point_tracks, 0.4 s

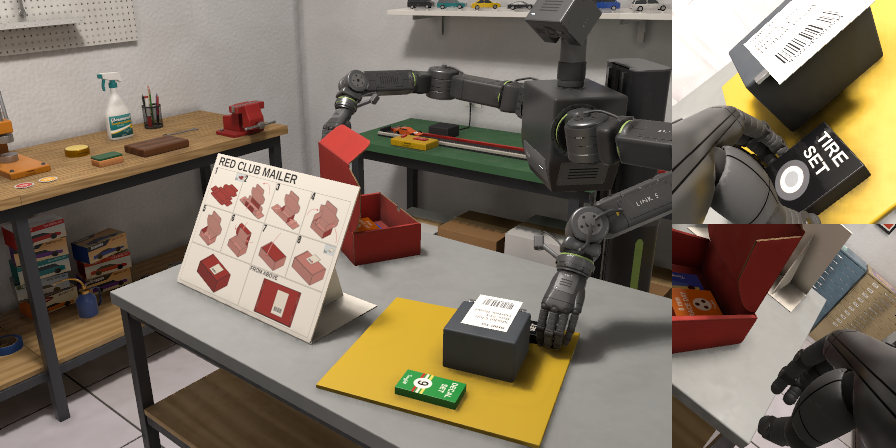R 18 -207 1899, 11 97 22, -62 24 -75, 19, tips 13 23 105, 18 55 105, 3 55 105, -10 56 102, -23 58 92. L 376 196 1198, -5 92 39, 52 -31 79, 46, tips 13 -6 105, 18 -65 105, 3 -65 105, -10 -65 102, -23 -63 92. Base. Camera 645, -4 -93 -36
0: (336.7, 106.3, 1.873)
1: (345.5, 148.2, 1.914)
2: (337.0, 150.4, 1.884)
3: (0.013, 0.023, 0.105)
4: (0.018, 0.055, 0.105)
5: (0.003, 0.055, 0.105)
6: (-0.010, 0.056, 0.102)
7: (-0.023, 0.058, 0.092)
10: (558.8, 273.1, 1.152)
11: (552.0, 325.5, 1.225)
12: (541.7, 341.8, 1.172)
13: (0.013, -0.006, 0.105)
14: (0.018, -0.065, 0.105)
15: (0.003, -0.065, 0.105)
16: (-0.010, -0.065, 0.102)
17: (-0.023, -0.063, 0.092)
base: (0.000, 0.000, 0.000)

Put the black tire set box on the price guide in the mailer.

0: (336.7, 106.3, 1.872)
1: (345.5, 148.2, 1.913)
2: (337.0, 150.4, 1.884)
3: (0.013, 0.024, 0.104)
4: (0.018, 0.056, 0.105)
7: (-0.023, 0.059, 0.091)
10: (559.8, 266.6, 1.147)
11: (551.5, 321.5, 1.213)
12: (543.9, 333.5, 1.174)
13: (0.014, -0.038, 0.098)
14: (0.017, -0.049, 0.102)
15: (0.003, -0.058, 0.104)
16: (-0.010, -0.061, 0.102)
17: (-0.023, -0.060, 0.092)
